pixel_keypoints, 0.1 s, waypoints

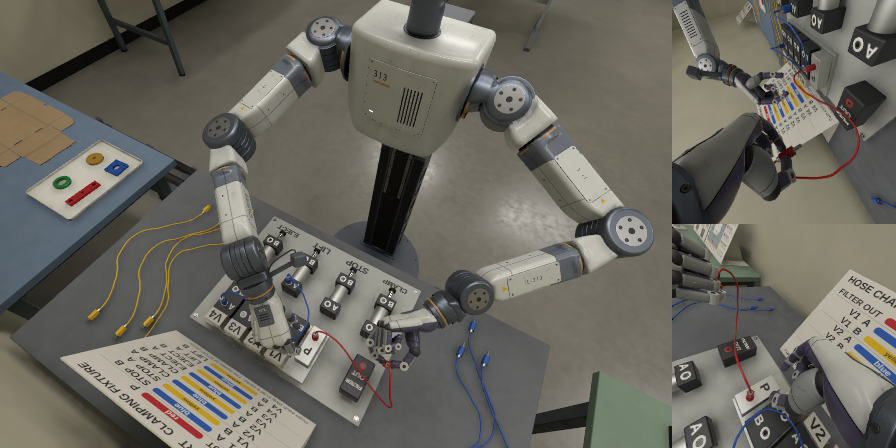R -86 247 758, 32 52 79, 12 81 -58, 21, tips 15 22 124, 15 72 125, 6 43 74, -10 40 64, -22 40 58. L 94 281 679, -35 93 -14, 93 32 -19, 2, tips 19 -33 107, 19 -57 107, 6 -45 62, -10 -43 56, -22 -42 51. Base. Camera 897, 3 -57 -82

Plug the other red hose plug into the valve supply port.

R423665454451671462452705455t500500500i500500500m500500501r500500501l501500501 L553632537538720534530715532t501477485i505522483m500500500r500499499l500500500 B500500500
